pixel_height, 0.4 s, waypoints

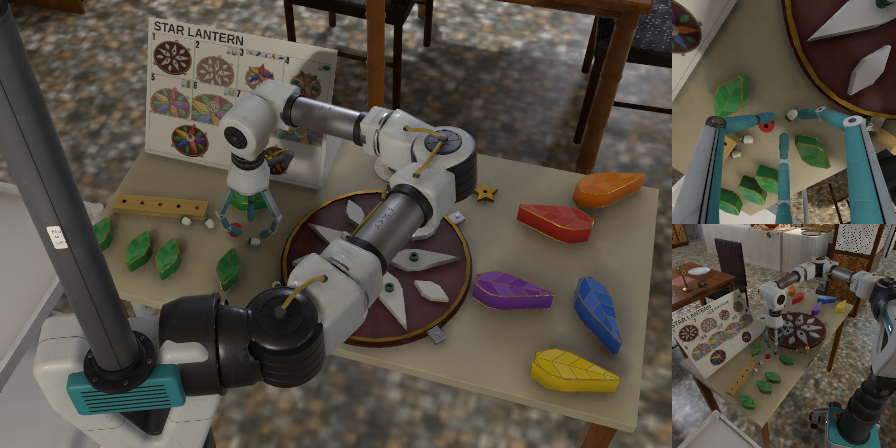R -223 1257 1011, -11 99 3, -2 3 -100, 38, tips 0 -22 199, 26 15 199, -20 12 200. Base. Camera 1304, -3 78 63, 100 4 0

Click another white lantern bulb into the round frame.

R250227048532419534468t500509498i486491498m512493497 B500500500
